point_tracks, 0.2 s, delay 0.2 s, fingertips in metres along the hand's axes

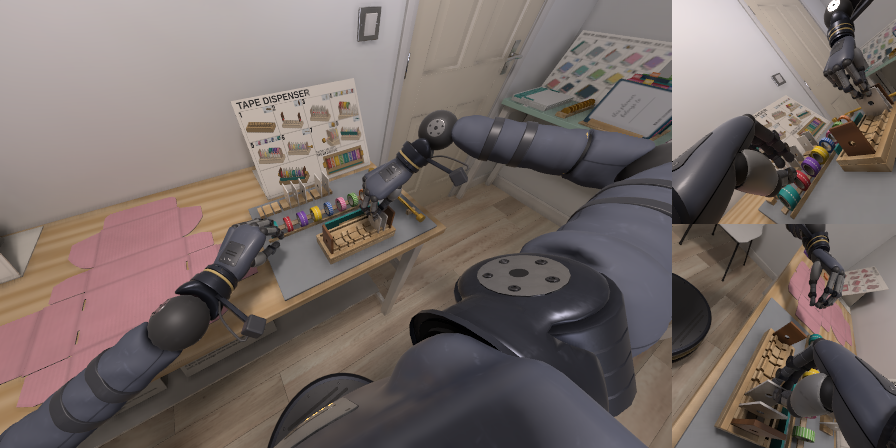R 101 -30 566, -5 56 83, -91 32 -27, 0, tips 15 41 124, 24 53 125, 6 54 125, -10 43 56, -22 42 51. L -132 36 494, 26 -3 97, -24 97 10, 5, tips 15 -36 125, 21 -57 125, 4 -57 126, -13 -58 122, -28 -59 109. Base. Head -34 49. Camera 514, 0 -66 -75
0: (386.9, 176.5, 0.466)
1: (378.5, 210.0, 0.568)
2: (371.8, 212.4, 0.563)
3 thumb: (0.015, 0.041, 0.124)
4 index: (0.024, 0.053, 0.125)
5 middle: (0.006, 0.054, 0.125)
6 ring: (-0.010, 0.043, 0.056)
7 little: (-0.022, 0.042, 0.051)
10: (238.5, 246.9, 0.378)
11: (273.9, 245.0, 0.495)
12: (276.4, 233.9, 0.493)
13 thumb: (0.015, -0.036, 0.125)
14 index: (0.021, -0.057, 0.125)
15 middle: (0.004, -0.057, 0.126)
16 ring: (-0.013, -0.058, 0.122)
17 little: (-0.028, -0.059, 0.109)
base: (0.000, 0.000, 0.000)
head: (-0.601, 0.848)

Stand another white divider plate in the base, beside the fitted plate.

0: (392.1, 174.1, 0.476)
1: (380.7, 210.1, 0.573)
2: (374.1, 212.0, 0.566)
3 thumb: (0.017, 0.057, 0.117)
4 index: (0.021, 0.043, 0.122)
5 middle: (0.006, 0.046, 0.121)
7 little: (-0.021, 0.041, 0.052)
10: (238.5, 246.8, 0.379)
11: (274.0, 244.8, 0.496)
12: (276.4, 234.0, 0.493)
13 thumb: (0.015, -0.037, 0.125)
15 middle: (0.004, -0.056, 0.125)
16 ring: (-0.012, -0.058, 0.122)
head: (-0.599, 0.848)
